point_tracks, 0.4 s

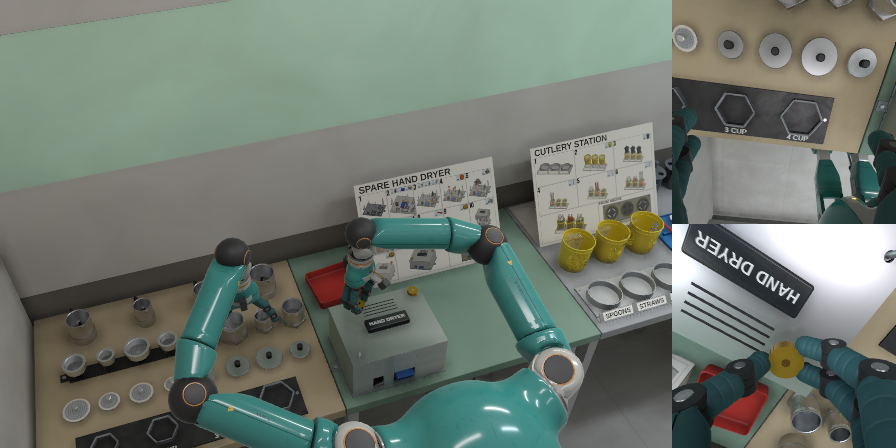R 58 193 1724, 1 73 68, -61 54 -58, 17, tips 0 -18 145, 12 17 146, -12 16 146. L -212 236 1610, 1 74 68, 92 -27 28, 126, tips 0 75 145, 12 -74 147, -12 -74 147. Base. Camera 2346, -1 -74 -68
0: (359.3, 267.6, 1.643)
1: (363.1, 296.7, 1.735)
2: (354.1, 305.9, 1.714)
3: (0.000, -0.018, 0.145)
4: (0.012, 0.017, 0.146)
5: (-0.012, 0.016, 0.146)
10: (237.2, 290.8, 1.529)
11: (272.7, 316.1, 1.631)
12: (211.8, 335.9, 1.590)
13: (0.000, 0.075, 0.145)
14: (0.012, -0.074, 0.147)
15: (-0.012, -0.074, 0.147)
base: (0.000, 0.000, 0.000)

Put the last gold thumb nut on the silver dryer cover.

0: (359.2, 279.4, 1.613)
1: (357.7, 309.5, 1.703)
2: (358.9, 316.7, 1.686)
3: (0.000, -0.006, 0.140)
4: (0.012, 0.007, 0.143)
5: (-0.012, 0.006, 0.143)
10: (237.2, 290.8, 1.529)
11: (272.7, 316.1, 1.631)
12: (211.8, 335.8, 1.590)
